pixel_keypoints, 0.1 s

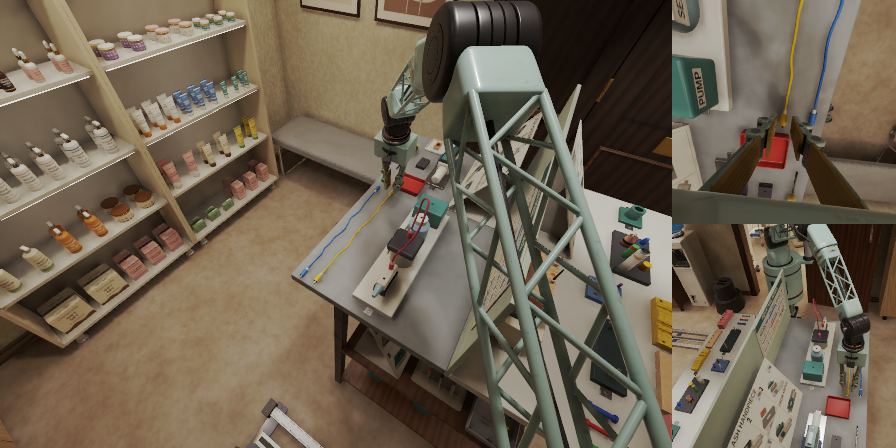R 218 -151 1147, 11 54 83, -82 -43 38, 28. Base. Camera 808, 0 -67 -74

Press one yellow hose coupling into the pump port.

R555414514558450514550444510 B500500500
